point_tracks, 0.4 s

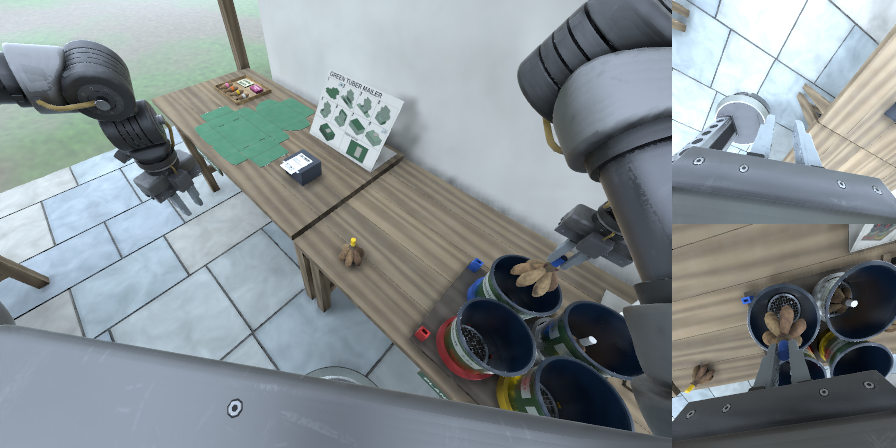R 476 76 518, 0 60 80, 69 58 -43, 15. L -347 -44 588, 0 60 80, 47 -71 53, 26. Base. Camera 752, 0 -60 -80
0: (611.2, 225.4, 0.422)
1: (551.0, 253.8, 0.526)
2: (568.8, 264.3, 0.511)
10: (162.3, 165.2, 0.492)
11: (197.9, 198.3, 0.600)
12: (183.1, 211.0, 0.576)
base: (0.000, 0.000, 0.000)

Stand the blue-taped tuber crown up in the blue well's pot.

0: (585.0, 242.3, 0.466)
1: (537.5, 267.5, 0.566)
2: (546.7, 273.3, 0.558)
10: (162.7, 165.2, 0.492)
11: (198.1, 198.3, 0.600)
12: (183.3, 210.9, 0.576)
